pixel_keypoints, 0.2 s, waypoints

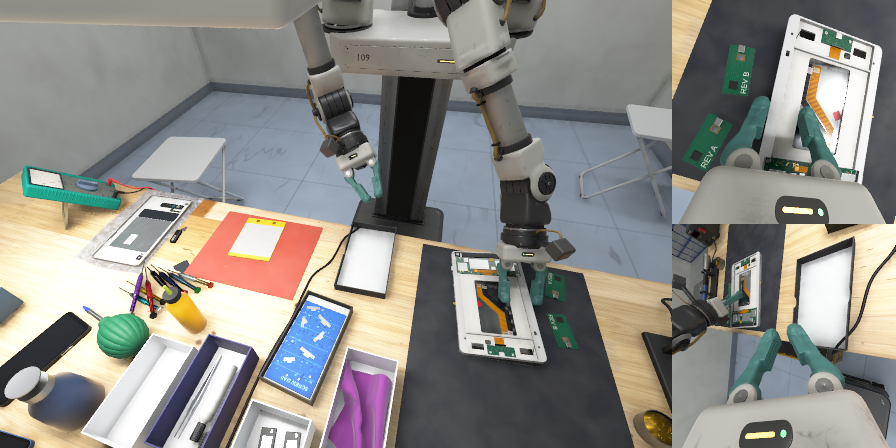R 70 -60 600, 39 92 -6, -87 39 32, 8. L 322 125 534, 0 99 10, -97 -2 24, 32. Camera 513, -5 -69 -72

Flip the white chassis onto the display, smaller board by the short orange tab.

R511371498543448498527458501 L685503500662603503701606498
